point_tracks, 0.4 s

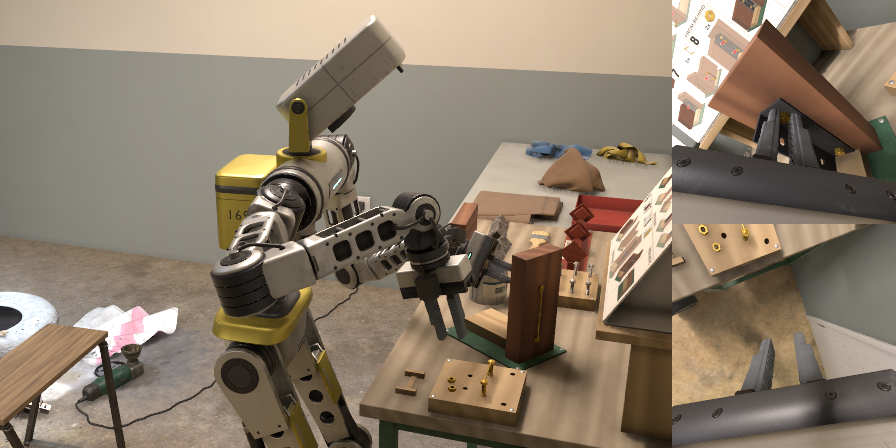R 187 173 1348, 30 92 25, 85 -14 -51, 24. L 377 112 1718, 82 38 -42, -41 91 1, 12. Base. Camera 1667, 0 -94 -33
0: (430.1, 262.5, 1.318)
1: (437.8, 330.7, 1.359)
2: (462.7, 328.8, 1.337)
10: (465.6, 254.4, 1.769)
11: (514.1, 284.2, 1.718)
12: (520.5, 270.1, 1.718)
base: (0.000, 0.000, 0.000)

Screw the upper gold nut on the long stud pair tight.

0: (430.0, 262.5, 1.318)
1: (437.7, 330.8, 1.359)
2: (462.7, 328.8, 1.337)
10: (463.6, 261.6, 1.771)
11: (516.0, 284.0, 1.721)
12: (519.1, 271.6, 1.716)
